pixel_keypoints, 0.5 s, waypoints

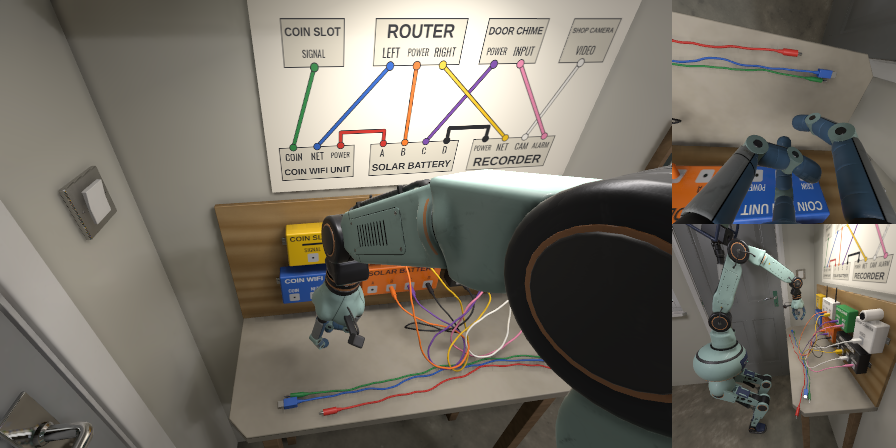R -8 222 606, -12 81 58, -97 -23 11, 28, tips 0 28 102, 17 10 146, -16 9 147. Base. Head -8 34. Camera 1428, 0 -83 -56

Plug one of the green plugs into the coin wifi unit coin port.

R459665505474717514446728480t500500500i500500500m500500500 E500501
